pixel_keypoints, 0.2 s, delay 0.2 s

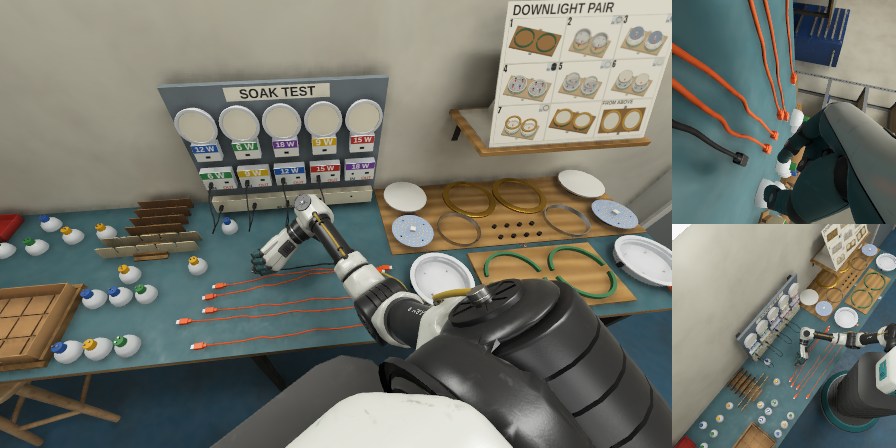R -220 108 778, -81 21 55, -23 75 -62, 13, tips 14 27 125, 15 67 125, 7 44 74, -10 40 66, -21 39 59. Base. Head -36 50. Camera 717, 0 -64 -77

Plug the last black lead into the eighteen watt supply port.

R454558546427558544422576539t500501500i500500500m500500500r500500500l500500499 B500500500
